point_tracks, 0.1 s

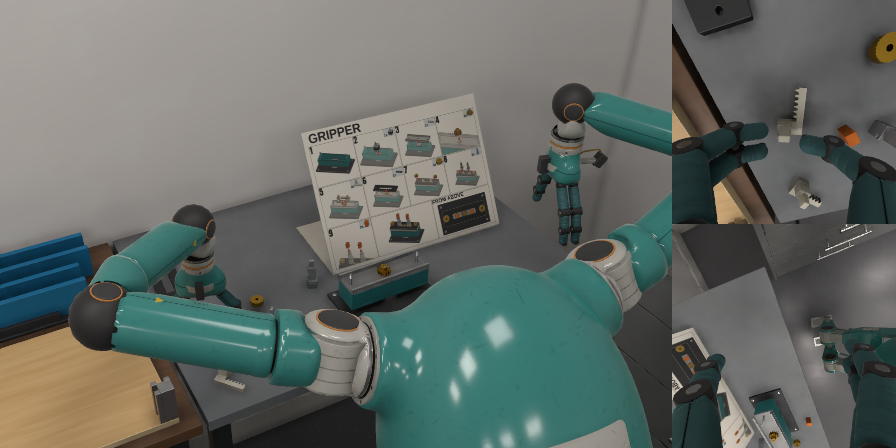R 415 -17 1546, 0 82 57, 20 56 -81, 126, tips 0 -75 146, 12 74 147, -12 74 147. L -243 194 1515, 0 82 58, 99 -7 9, 30, tips 0 24 129, 12 -23 130, -12 -23 131. Base. Camera 1060, 0 -82 -57
0: (561.9, 159.6, 1.477)
1: (536.7, 193.9, 1.604)
2: (568.5, 235.9, 1.487)
3: (0.000, -0.075, 0.146)
4: (0.012, 0.074, 0.147)
5: (-0.012, 0.074, 0.147)
10: (199.0, 276.4, 1.446)
11: (218.6, 325.3, 1.517)
12: (191.8, 327.4, 1.513)
13: (0.000, 0.024, 0.129)
14: (0.012, -0.023, 0.130)
15: (-0.012, -0.023, 0.131)
base: (0.000, 0.000, 0.000)

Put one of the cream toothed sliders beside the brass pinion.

0: (561.9, 159.6, 1.477)
1: (536.7, 193.9, 1.604)
2: (568.6, 235.9, 1.487)
10: (199.6, 284.5, 1.456)
11: (219.0, 332.9, 1.527)
12: (192.5, 334.8, 1.523)
15: (-0.012, -0.023, 0.130)
